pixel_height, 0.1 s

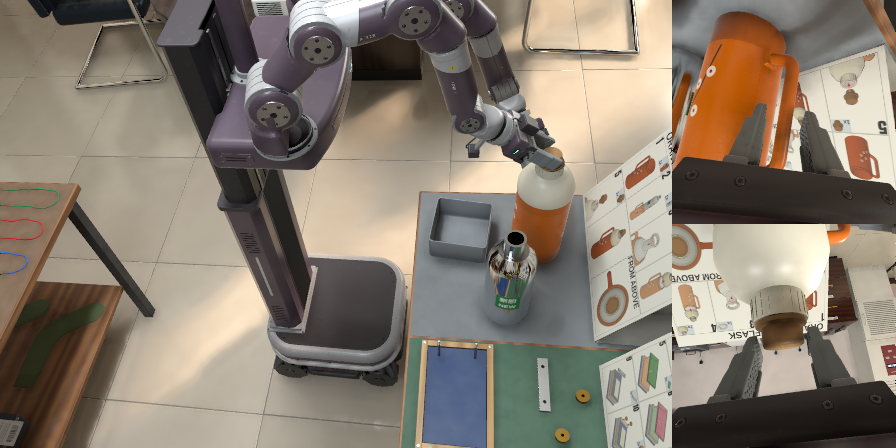R 313 1007 914, 78 63 2, -3 1 100, 49. L 339 1197 1027, 34 62 -71, 90 1 44, 37. Base. Camera 1344, -11 79 61, 99 13 0

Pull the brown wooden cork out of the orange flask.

R551154331500500500479 L543178135500499500500 B500500500
